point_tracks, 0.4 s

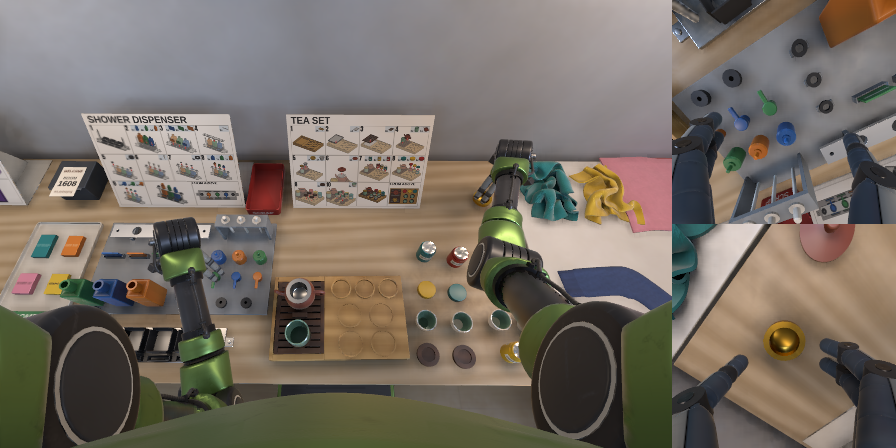R 485 -112 988, 0 47 88, -67 65 -34, 78, tips 0 -49 146, 12 47 147, -12 47 147. L -372 95 829, 0 47 88, -82 -51 27, 126, tips 0 75 145, 12 -74 146, -12 -74 146. Base. Head 0 62. Camera 1694, 0 -47 -88
0: (505.5, 163.7, 0.882)
1: (495.0, 178.5, 1.004)
2: (479.5, 197.4, 0.971)
3: (0.000, -0.049, 0.146)
4: (0.012, 0.047, 0.147)
5: (-0.012, 0.047, 0.147)
10: (175.6, 239.7, 0.723)
11: (177.2, 244.1, 0.848)
12: (215.5, 273.5, 0.810)
13: (0.000, 0.075, 0.145)
14: (0.012, -0.074, 0.146)
15: (-0.012, -0.074, 0.146)
base: (0.000, 0.000, 0.000)
head: (-0.001, 1.082)

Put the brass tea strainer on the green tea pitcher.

0: (502.5, 168.9, 0.899)
1: (492.4, 182.8, 1.022)
2: (477.0, 201.6, 0.988)
3: (0.000, -0.048, 0.146)
4: (0.012, 0.047, 0.146)
10: (175.6, 239.6, 0.723)
11: (177.3, 244.1, 0.848)
12: (215.6, 273.5, 0.810)
13: (0.000, 0.076, 0.145)
14: (0.012, -0.074, 0.147)
15: (-0.012, -0.074, 0.147)
head: (-0.002, 1.081)
